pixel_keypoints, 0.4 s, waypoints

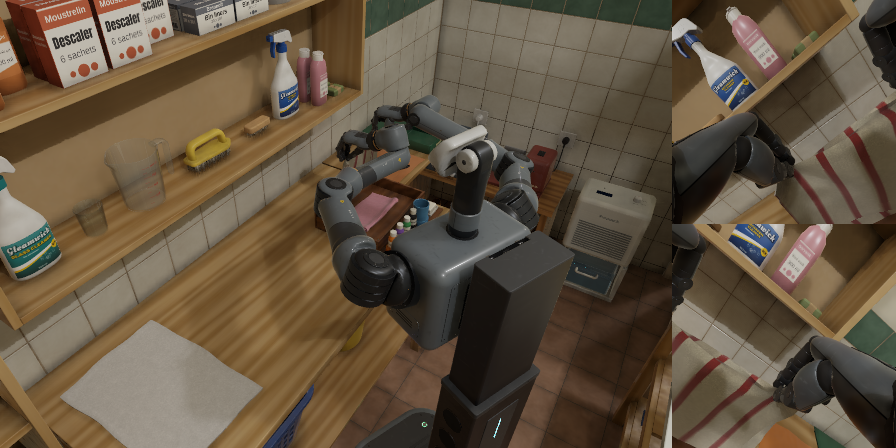R 142 -327 1794, -35 56 75, -75 -65 14, 0, tips 17 37 124, 24 50 125, 6 47 124, -14 43 56. L 36 -227 1667, -36 56 75, 75 65 -12, 0, tips 15 -38 124, 24 -49 125, 6 -50 126, -13 -47 121. Base. Camera 1969, 0 -78 -62

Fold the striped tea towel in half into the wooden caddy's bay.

R553325501542366501536359502t503524490i499487495m500491495r500499501 L524359501513402501506393502t504477491i499513495m500508496r500500500 B500500500
